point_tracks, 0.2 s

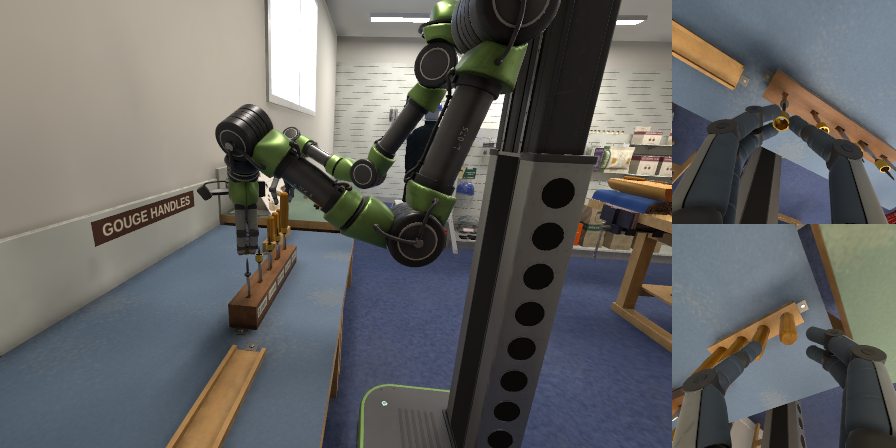R -210 -96 1230, -4 96 27, 48 -22 85, 49, tips 0 -34 145, 12 32 146, -12 32 146. L -187 44 659, -3 97 25, -37 -24 90, 8, tips 0 13 145, 12 -12 146, -12 -12 147. Base. Camera 1185, 4 -96 -28
0: (280.8, 167.1, 1.198)
1: (275.3, 199.7, 1.201)
2: (286.3, 197.0, 1.260)
3: (0.000, -0.034, 0.145)
4: (0.012, 0.032, 0.146)
5: (-0.012, 0.032, 0.146)
10: (242.5, 186.5, 0.629)
11: (244.2, 242.2, 0.671)
12: (245.7, 246.2, 0.646)
13: (0.000, 0.013, 0.145)
14: (0.012, -0.012, 0.146)
15: (-0.012, -0.012, 0.147)
base: (0.000, 0.000, 0.000)

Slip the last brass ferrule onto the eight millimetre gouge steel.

3: (0.000, -0.033, 0.145)
4: (0.012, 0.033, 0.146)
5: (-0.012, 0.031, 0.146)
10: (242.7, 189.4, 0.632)
11: (244.6, 245.2, 0.671)
12: (245.6, 248.2, 0.653)
13: (0.000, 0.003, 0.141)
14: (0.012, -0.004, 0.143)
15: (-0.012, -0.004, 0.144)
